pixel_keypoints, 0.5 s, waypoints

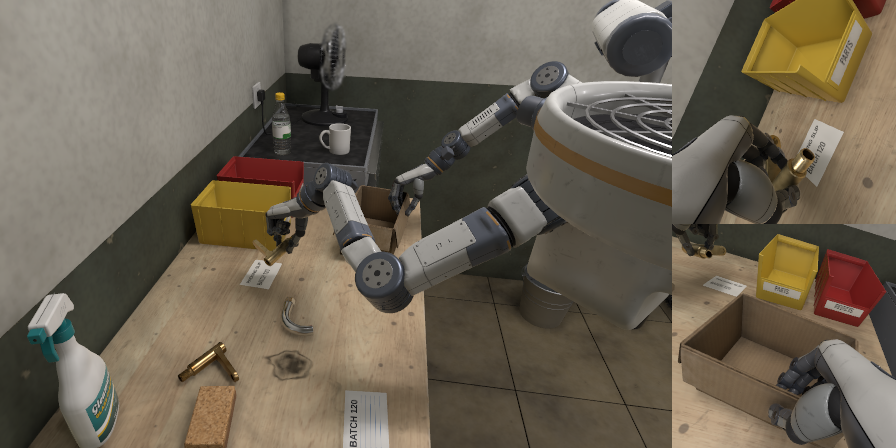R 187 -36 1189, -14 97 17, -96 -18 20, 7, tips 16 37 123, 21 59 125, 4 59 125, -13 58 122, -28 57 109. L -119 50 999, -20 91 36, 79 37 -50, 7, tips 15 -32 123, 16 -63 124, 6 -45 63, -10 -42 56, -22 -42 51. Camera 1587, 2 -85 -53

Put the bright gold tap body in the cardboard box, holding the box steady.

R568414494564480495557479493t499514495i500492497m500497499r500498499l501500500 L480428510476501523473495523t506463481i507537480m500500500r500500500l501501500
